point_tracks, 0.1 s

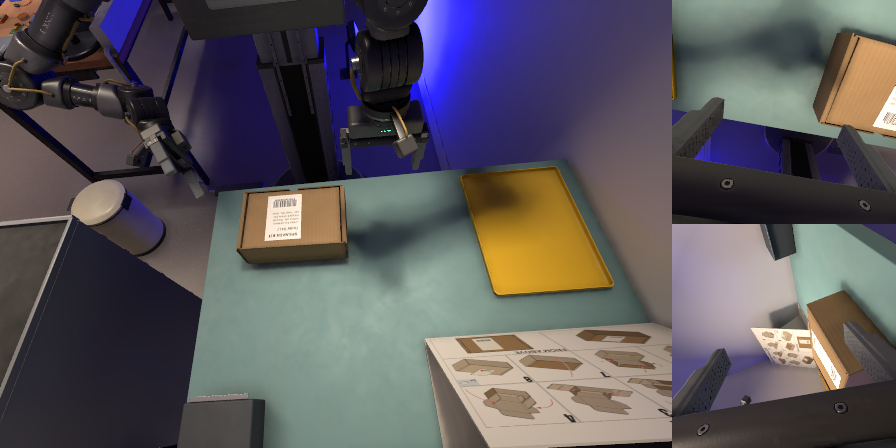R -317 -88 687, 54 79 -29, 8 30 95, 110. L 83 -109 594, 8 49 87, -100 7 6, 110. Base. Camera 1522, -9 -49 -87
0: (162.4, 140.4, 0.722)
1: (166.8, 167.1, 0.626)
2: (199.1, 193.0, 0.749)
10: (383.8, 111.4, 0.489)
11: (345.2, 166.0, 0.598)
12: (416.9, 160.4, 0.590)
base: (0.000, 0.000, 0.000)

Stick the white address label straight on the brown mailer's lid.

done
